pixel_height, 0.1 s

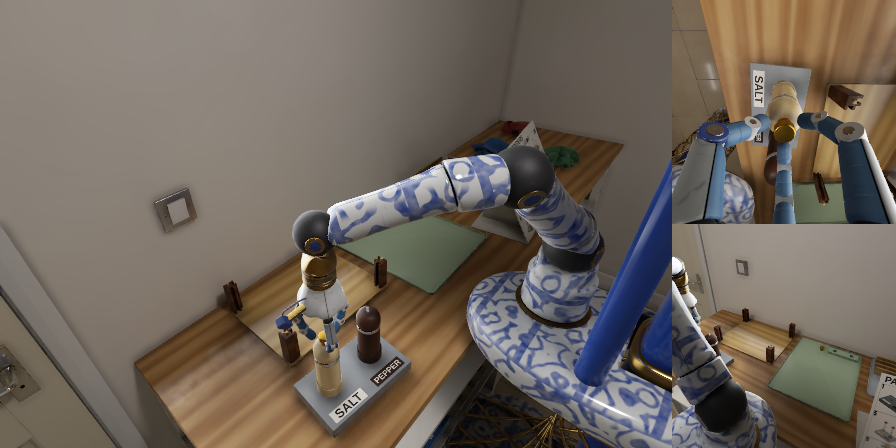R -59 610 507, -1 100 1, -28 -1 96, 37, tips 0 -27 146, 24 12 146, -22 13 146. Base. Camera 812, -3 56 83, 100 6 0

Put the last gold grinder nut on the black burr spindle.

R324334203500500500504t500498501i501502500m498501501 B500500500
